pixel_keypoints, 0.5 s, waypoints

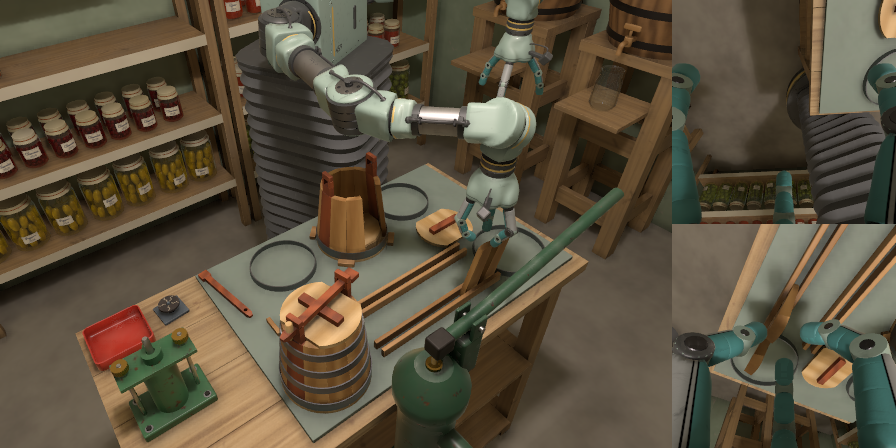R 290 18 977, 5 77 64, -59 -50 64, 34, tips 0 -25 146, 21 12 146, -21 12 146. L 428 -332 1257, 4 76 65, -47 59 -66, 142, tips 0 82 147, 71 -41 147, -71 -41 147. Base. Camera 856, -4 -76 -65

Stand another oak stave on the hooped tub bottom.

R653463529654546527633524526t500502500i499499500m501499500 L678231500660323500676283500 B500500500
